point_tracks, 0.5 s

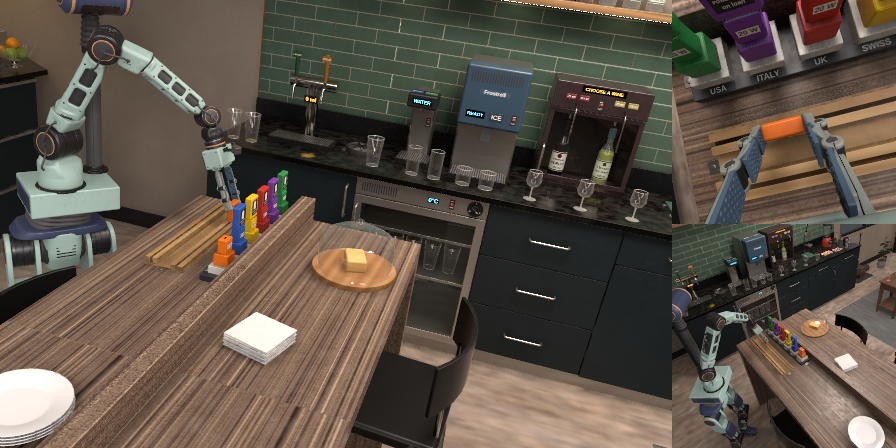R -338 -74 2033, 22 93 29, -27 35 -90, 49. Base. Camera 842, 12 -91 -39
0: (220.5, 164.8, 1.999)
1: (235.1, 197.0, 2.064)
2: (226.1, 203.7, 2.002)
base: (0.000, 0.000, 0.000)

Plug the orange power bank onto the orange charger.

0: (220.6, 160.6, 1.991)
1: (234.6, 193.4, 2.052)
2: (226.8, 199.1, 1.999)
